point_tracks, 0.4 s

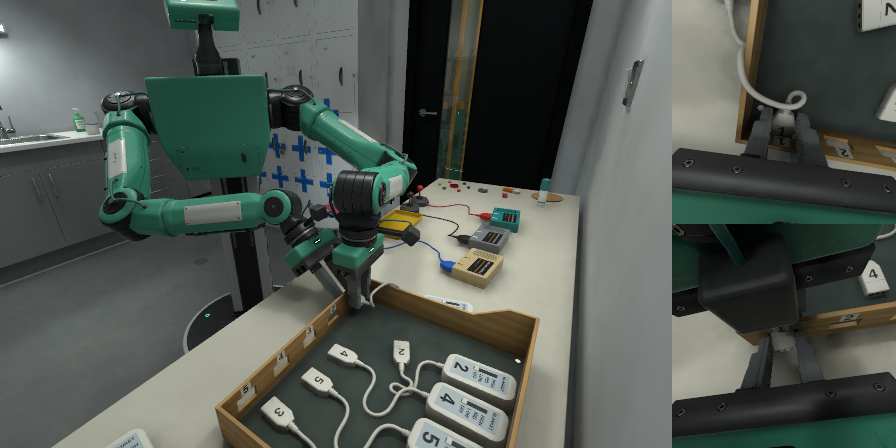R 14 131 641, 60 79 -10, -57 34 -75, 25. L 45 139 622, 4 92 39, -53 35 -77, 25. Camera 407, -3 -92 -40
0: (306.1, 240.7, 0.653)
1: (348.4, 283.8, 0.658)
2: (335.8, 295.0, 0.625)
10: (358.2, 239.2, 0.575)
11: (352.9, 302.0, 0.605)
12: (364.1, 289.8, 0.640)

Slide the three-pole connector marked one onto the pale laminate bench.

0: (306.2, 240.6, 0.653)
1: (345.3, 286.5, 0.649)
2: (339.4, 291.8, 0.634)
10: (358.3, 238.0, 0.574)
11: (351.6, 302.6, 0.599)
12: (365.4, 287.4, 0.642)
